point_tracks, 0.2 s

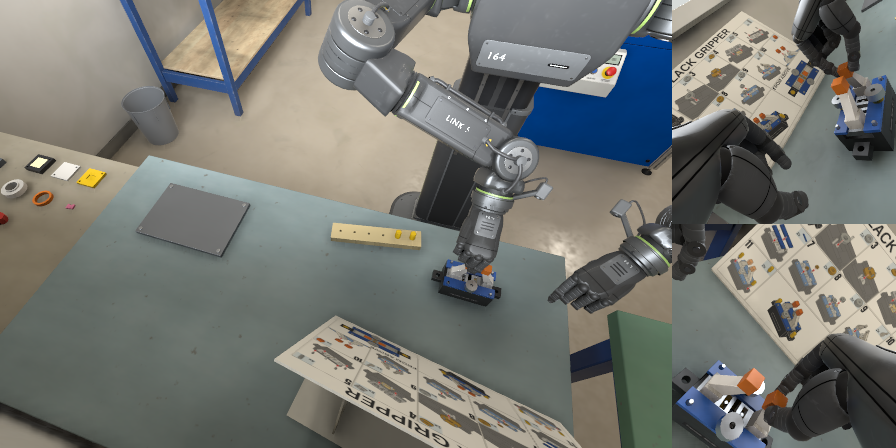R 251 72 637, -3 57 82, -30 78 -55, 2, tips 13 29 104, 13 51 105, 6 38 52, -9 36 47, -18 35 43. L 391 123 599, -20 59 78, 87 -26 42, 13, tips 12 -21 105, 13 -58 106, 5 -36 62, -9 -34 56, -18 -33 50. Base. Camera 677, -1 -54 -84
0: (497.6, 225.6, 0.538)
1: (471.2, 256.9, 0.643)
2: (470.1, 267.1, 0.631)
3: (0.013, 0.029, 0.104)
4: (0.013, 0.051, 0.105)
5: (0.006, 0.038, 0.052)
6: (-0.009, 0.036, 0.047)
7: (-0.018, 0.035, 0.043)
10: (618.0, 258.3, 0.506)
11: (565.5, 290.3, 0.606)
12: (554.0, 296.9, 0.592)
13: (0.012, -0.021, 0.105)
14: (0.013, -0.058, 0.106)
15: (0.005, -0.036, 0.062)
16: (-0.009, -0.034, 0.056)
17: (-0.018, -0.033, 0.050)
base: (0.000, 0.000, 0.000)

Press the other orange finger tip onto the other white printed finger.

0: (497.8, 226.0, 0.539)
1: (471.2, 257.7, 0.643)
2: (470.3, 266.8, 0.632)
3: (0.013, 0.036, 0.102)
4: (0.014, 0.044, 0.103)
5: (0.005, 0.038, 0.052)
6: (-0.009, 0.036, 0.046)
10: (617.9, 258.3, 0.506)
11: (565.4, 290.3, 0.606)
12: (554.1, 296.9, 0.593)
15: (0.005, -0.036, 0.061)
